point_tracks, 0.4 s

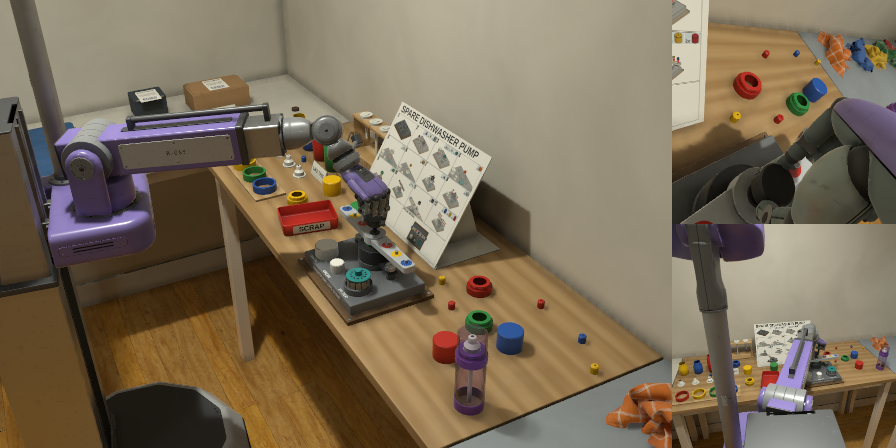R 89 -13 1727, 5 86 51, 79 28 -54, 10, tips 15 25 122, 16 69 123, 7 32 70, -8 28 65, -17 31 56. Base. Camera 1856, -5 -86 -50
0: (372.6, 170.8, 1.666)
1: (368.3, 215.8, 1.735)
2: (379.1, 219.3, 1.719)
3: (0.015, 0.025, 0.122)
4: (0.016, 0.069, 0.123)
5: (0.007, 0.032, 0.070)
6: (-0.008, 0.028, 0.065)
7: (-0.017, 0.031, 0.056)
base: (0.000, 0.000, 0.000)

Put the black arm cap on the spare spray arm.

0: (372.5, 171.6, 1.666)
1: (370.1, 217.3, 1.732)
2: (377.2, 219.7, 1.721)
3: (0.017, 0.047, 0.115)
4: (0.018, 0.047, 0.118)
6: (-0.008, 0.028, 0.063)
7: (-0.017, 0.031, 0.058)
